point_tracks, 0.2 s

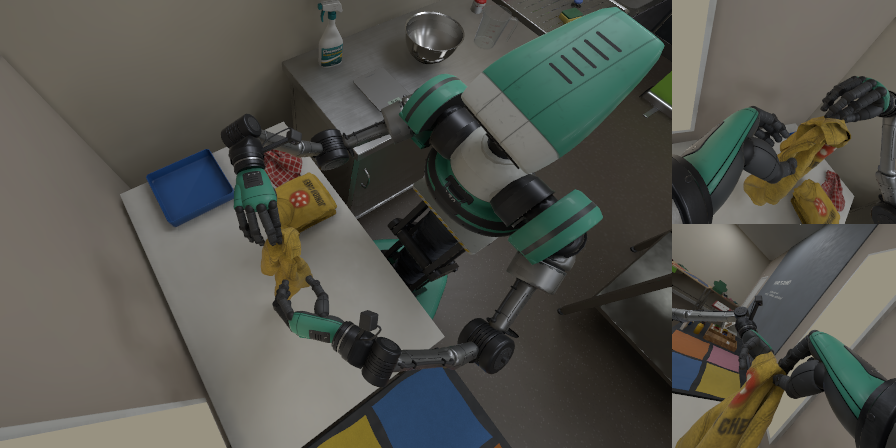R -120 26 644, 15 90 41, 25 36 -90, 0, tips 17 36 124, 21 51 126, 8 49 126, -13 47 122, -28 49 110. L -78 124 675, -29 -64 71, 96 -20 20, 34, tips 15 -23 124, 21 -72 125, 4 -73 125, -13 -72 122, -28 -74 109. Base. Camera 1916, 5 -43 -90
0: (259.0, 178.2, 0.595)
1: (273.7, 234.4, 0.653)
2: (274.5, 238.5, 0.635)
3: (0.017, 0.036, 0.124)
4: (0.021, 0.051, 0.126)
5: (0.008, 0.049, 0.126)
6: (-0.013, 0.047, 0.122)
7: (-0.028, 0.049, 0.110)
10: (311.1, 334.5, 0.590)
11: (310.1, 279.8, 0.681)
12: (284.4, 286.1, 0.670)
13: (0.015, -0.023, 0.124)
14: (0.021, -0.072, 0.125)
15: (0.004, -0.073, 0.125)
16: (-0.013, -0.072, 0.122)
17: (-0.028, -0.074, 0.109)
base: (0.000, 0.000, 0.000)

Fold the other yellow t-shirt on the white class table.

0: (259.0, 178.1, 0.595)
1: (273.7, 234.3, 0.653)
2: (274.5, 238.5, 0.635)
3: (0.019, 0.069, 0.109)
4: (0.019, 0.029, 0.115)
5: (0.005, 0.038, 0.120)
6: (-0.012, 0.048, 0.122)
10: (308.8, 330.1, 0.598)
11: (306.1, 277.1, 0.688)
12: (284.7, 282.3, 0.678)
13: (0.016, -0.033, 0.122)
14: (0.021, -0.067, 0.124)
15: (0.004, -0.070, 0.125)
